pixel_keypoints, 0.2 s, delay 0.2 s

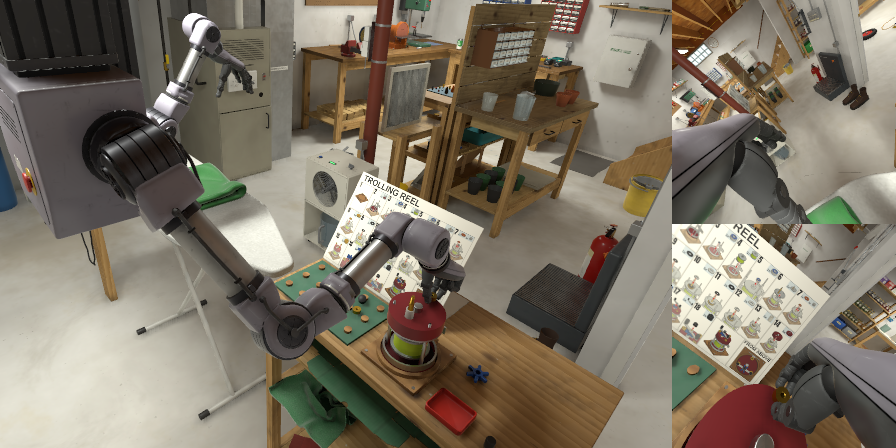R 224 165 1026, -9 86 50, 71 -30 64, 16, tips 14 31 124, 22 62 124, 5 61 124, -12 41 58, -27 39 54. L -336 -438 1459, -7 86 51, -73 30 -61, 96, tips 15 12 123, 26 -105 124, 5 -106 125, -16 -106 122, -40 -102 103. Base. Camera 805, 7 -86 -51

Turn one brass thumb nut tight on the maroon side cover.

R605540501590602515599604491t503508498i500497499m500499500r500502497l500501497 L397245500383305500413299500t500500500 B500500500
